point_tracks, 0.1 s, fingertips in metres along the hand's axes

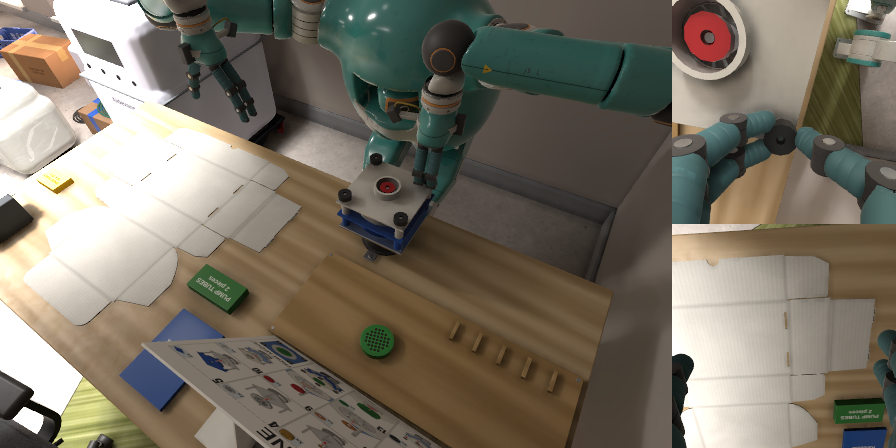R -232 -245 812, 7 64 76, 83 39 -40, 126, tips 0 -75 146, 12 74 147, -12 74 147. L 170 -90 736, 7 64 76, 41 -71 56, 14, tips 0 16 144, 12 -14 146, -12 -16 146. Base. Camera 1406, -7 -64 -77
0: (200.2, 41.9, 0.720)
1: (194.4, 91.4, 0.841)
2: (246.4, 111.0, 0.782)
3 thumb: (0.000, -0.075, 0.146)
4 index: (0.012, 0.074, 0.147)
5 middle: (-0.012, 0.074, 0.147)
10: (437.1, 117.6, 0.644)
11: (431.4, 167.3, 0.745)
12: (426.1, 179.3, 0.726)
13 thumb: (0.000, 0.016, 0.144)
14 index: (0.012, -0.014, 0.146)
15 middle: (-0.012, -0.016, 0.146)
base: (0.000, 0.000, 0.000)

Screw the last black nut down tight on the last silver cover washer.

0: (200.1, 41.8, 0.720)
1: (194.4, 91.3, 0.841)
2: (246.4, 110.9, 0.782)
10: (437.8, 118.0, 0.643)
11: (433.2, 171.1, 0.738)
12: (425.5, 176.1, 0.731)
13 thumb: (0.000, 0.005, 0.140)
14 index: (0.012, -0.004, 0.142)
15 middle: (-0.012, -0.007, 0.143)
